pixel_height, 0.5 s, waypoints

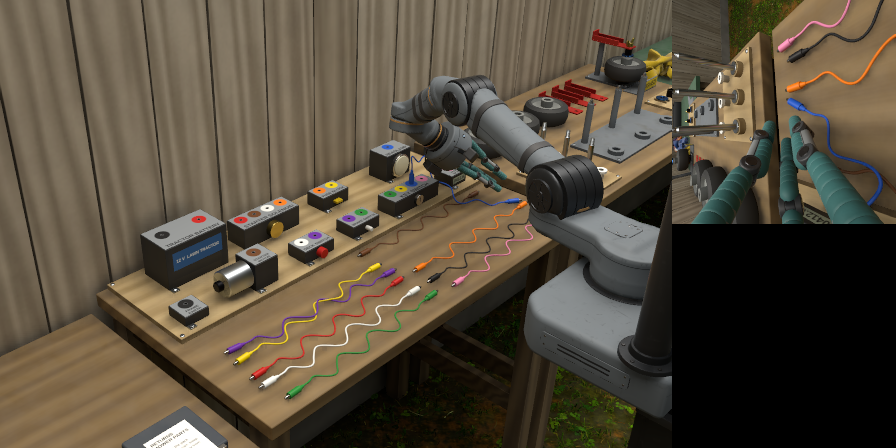R 391 885 1746, 76 62 18, -11 40 -91, 21. Base. Camera 937, 0 50 87, 100 -1 0

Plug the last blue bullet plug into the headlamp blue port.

R506191032500500500500 B500500500
